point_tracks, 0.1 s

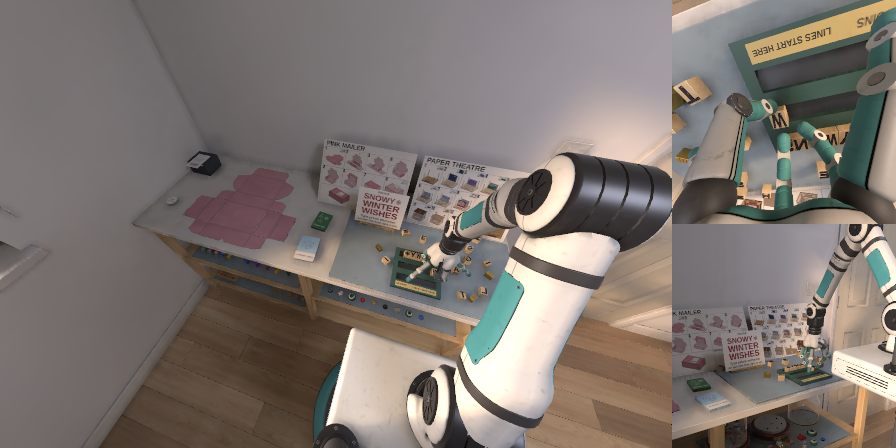R 374 174 854, 3 63 78, -8 -77 63, 36, tips 0 -27 147, 111 -36 130, 15 21 147, -16 21 147, -111 -36 131. Base. Camera 828, 0 -62 -78
0: (444.1, 251.9, 0.761)
1: (435.9, 275.4, 0.836)
2: (430.6, 262.0, 0.872)
3: (0.000, -0.027, 0.147)
4: (0.111, -0.036, 0.130)
5: (0.015, 0.021, 0.147)
6: (-0.016, 0.021, 0.147)
7: (-0.111, -0.036, 0.131)
base: (0.000, 0.000, 0.000)

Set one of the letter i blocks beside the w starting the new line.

0: (435.6, 247.0, 0.754)
1: (429.1, 270.8, 0.830)
2: (421.8, 257.9, 0.865)
4: (0.113, -0.037, 0.129)
7: (-0.113, -0.036, 0.130)
